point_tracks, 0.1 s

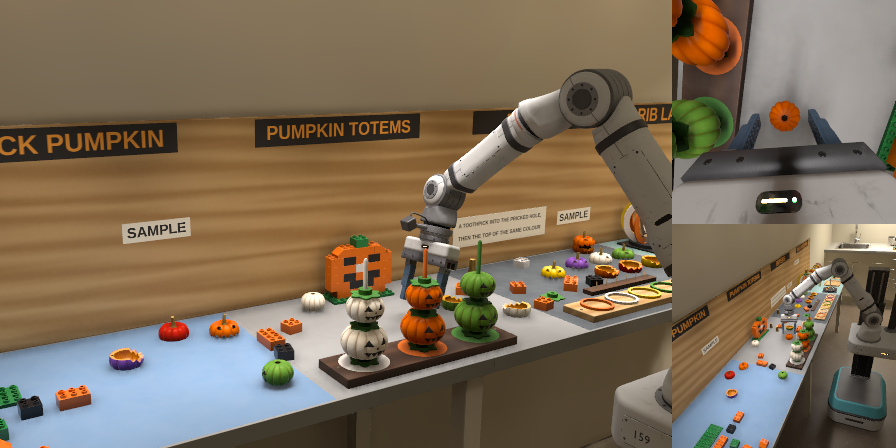R 174 154 1485, -23 97 -1, -71 -16 68, 69. Base. Camera 1334, 1 -98 -22
0: (432.2, 240.8, 1.486)
1: (436.6, 302.3, 1.455)
2: (402.5, 292.4, 1.515)
base: (0.000, 0.000, 0.000)

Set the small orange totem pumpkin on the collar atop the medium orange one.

0: (431.8, 252.6, 1.491)
1: (436.1, 314.1, 1.460)
2: (402.2, 303.7, 1.521)
